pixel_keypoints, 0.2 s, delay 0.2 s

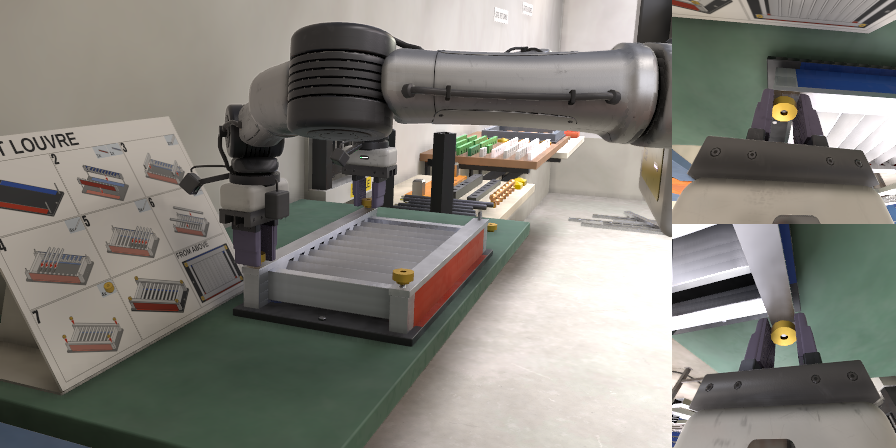R 64 -47 1438, -2 97 23, -90 -11 42, 26. L -114 42 1041, -1 97 22, 49 -19 85, 26. Base. Camera 365, 2 -97 -23

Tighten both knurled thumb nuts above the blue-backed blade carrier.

R533371500534465495530460505 L418418501431542485407543517 B500500500
